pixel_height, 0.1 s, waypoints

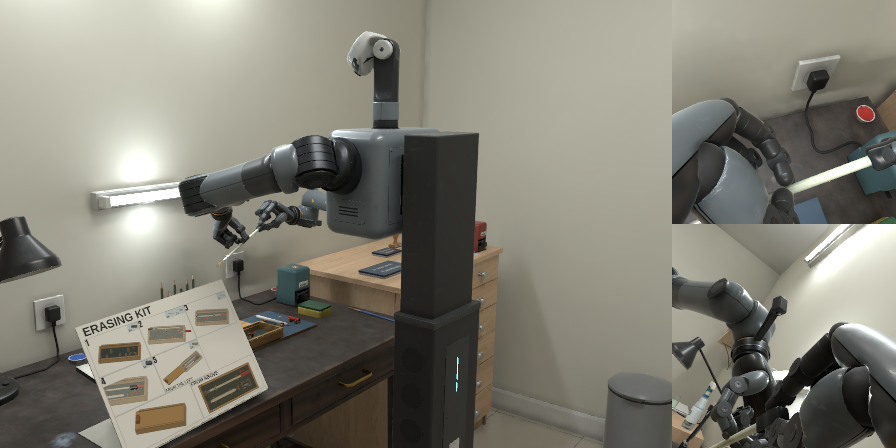R -237 395 2076, -58 46 -67, -39 -88 -27, 0, tips 15 34 123, 24 52 124, 6 44 70, -13 40 62. L -287 446 2013, 64 74 22, 68 -41 -60, 0, tips 17 -35 108, 24 -52 110, 6 -45 63, -14 -43 57. Base. Camera 696, 0 19 98, 100 0 0

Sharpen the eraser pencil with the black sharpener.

R260223300500500500500t503514495i499485493m500500497r500500497 L242243250500500500501t501494497i500505497m500500500r500500500 B500500501
